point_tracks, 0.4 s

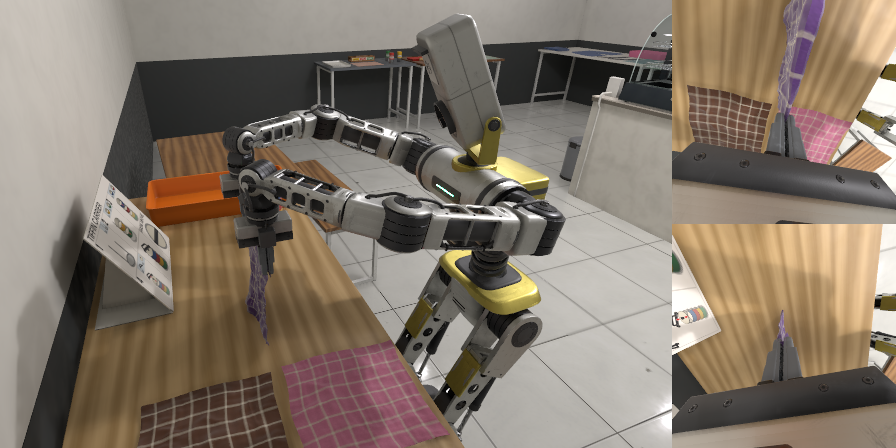R -234 -17 1130, 0 88 48, 94 -17 31, 2. L -148 95 922, 0 88 48, 94 -16 30, 2. Base. Camera 760, 0 -88 -48
0: (241.8, 174.1, 1.072)
1: (242.4, 217.2, 1.126)
2: (250.7, 215.8, 1.133)
10: (261.6, 217.7, 0.865)
11: (271.2, 266.0, 0.925)
12: (261.2, 268.0, 0.919)
base: (0.000, 0.000, 0.000)

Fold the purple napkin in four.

0: (259.1, 186.3, 1.104)
1: (259.3, 227.5, 1.159)
2: (266.6, 226.3, 1.165)
10: (282.5, 231.6, 0.895)
11: (290.3, 277.6, 0.955)
12: (281.5, 279.5, 0.949)
